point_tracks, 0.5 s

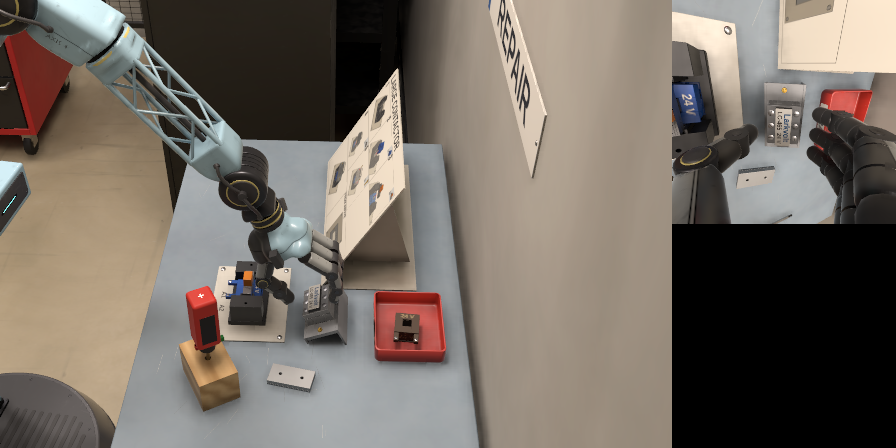R -50 119 1533, 37 71 60, 93 -26 -26, 70, tips 0 -48 176, 30 45 178, 0 45 179, -30 45 178. Base. Camera 1186, 1 -75 -66
0: (281.9, 242.5, 1.461)
1: (286.4, 292.7, 1.545)
2: (330.5, 281.0, 1.521)
3: (0.000, -0.048, 0.176)
4: (0.030, 0.045, 0.178)
5: (0.000, 0.045, 0.179)
6: (-0.030, 0.045, 0.178)
base: (0.000, 0.000, 0.000)

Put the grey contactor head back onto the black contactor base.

0: (282.2, 245.3, 1.465)
1: (288.3, 294.9, 1.549)
2: (330.2, 283.5, 1.526)
3: (0.000, -0.045, 0.176)
4: (0.030, 0.043, 0.178)
5: (0.000, 0.043, 0.178)
6: (-0.030, 0.043, 0.178)
